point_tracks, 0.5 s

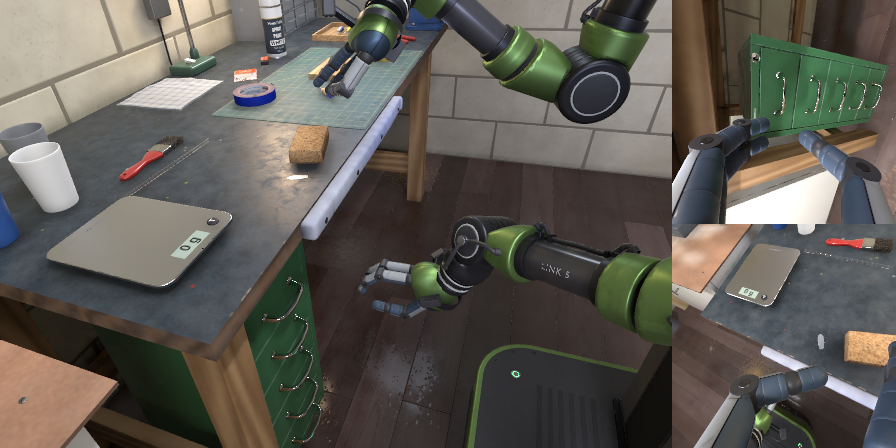R -11 -173 646, -54 77 33, -15 -48 87, 59, tips 0 27 116, 12 103 128, -12 103 128. L 68 126 782, -81 20 54, 46 80 39, 32, tips 0 25 146, 12 -24 146, -12 -24 146. Camera 691, -7 -81 -59
0: (373.7, 31.5, 0.606)
1: (331.4, 113.3, 0.612)
2: (324.1, 99.9, 0.680)
3: (0.000, 0.027, 0.116)
4: (0.012, 0.103, 0.128)
5: (-0.012, 0.103, 0.128)
10: (435.9, 285.1, 0.716)
11: (378.9, 303.9, 0.792)
12: (366.6, 282.6, 0.772)
13: (0.000, 0.025, 0.146)
14: (0.012, -0.024, 0.146)
15: (-0.012, -0.024, 0.146)

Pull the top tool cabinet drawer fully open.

0: (372.9, 31.8, 0.607)
1: (330.8, 113.5, 0.612)
2: (323.5, 100.1, 0.681)
4: (0.012, 0.103, 0.129)
5: (-0.012, 0.103, 0.129)
10: (435.2, 295.2, 0.730)
11: (379.2, 312.7, 0.806)
12: (367.1, 291.9, 0.785)
